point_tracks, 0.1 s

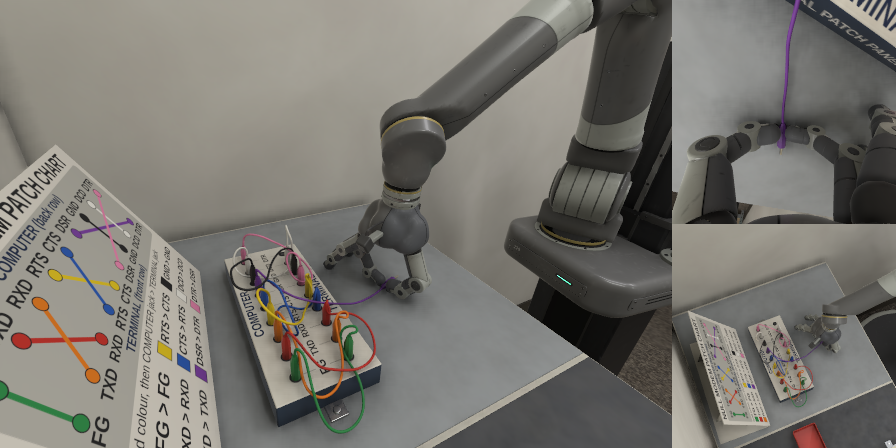R 90 114 623, -7 86 51, -74 -38 56, 5, tips 0 -16 157, 30 113 166, 0 11 159, -30 114 166. Base. Camera 1213, 1 -89 -46
0: (393.6, 229.5, 0.562)
1: (389.1, 287.7, 0.616)
2: (378.3, 281.3, 0.630)
3: (0.000, -0.016, 0.157)
4: (0.030, 0.113, 0.166)
5: (0.000, 0.011, 0.159)
6: (-0.030, 0.114, 0.166)
base: (0.000, 0.000, 0.000)

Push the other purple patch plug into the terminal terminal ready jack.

0: (393.6, 229.7, 0.562)
1: (388.0, 287.3, 0.617)
2: (379.2, 282.0, 0.629)
3: (0.000, -0.015, 0.157)
4: (0.030, 0.112, 0.167)
5: (0.000, 0.008, 0.157)
6: (-0.030, 0.111, 0.167)
